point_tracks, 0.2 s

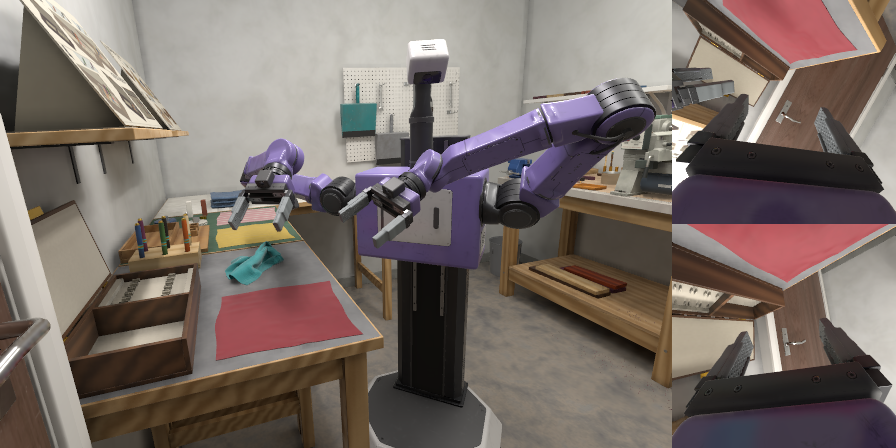R -169 -3 770, -21 77 -61, 95 2 -30, 94. L 51 5 734, -76 58 -30, 61 48 -63, 94. Base. Camera 376, -5 -97 -26
0: (272.8, 181.7, 0.843)
1: (231.4, 220.9, 0.787)
2: (279.5, 222.2, 0.753)
10: (402.4, 192.6, 0.771)
11: (380.0, 240.1, 0.699)
12: (342.5, 212.4, 0.770)
base: (0.000, 0.000, 0.000)

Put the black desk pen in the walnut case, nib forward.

0: (272.6, 181.9, 0.843)
1: (231.2, 221.1, 0.787)
2: (279.3, 222.3, 0.753)
10: (402.3, 192.6, 0.771)
11: (379.8, 240.1, 0.699)
12: (342.4, 212.4, 0.770)
base: (0.021, -0.001, -0.125)
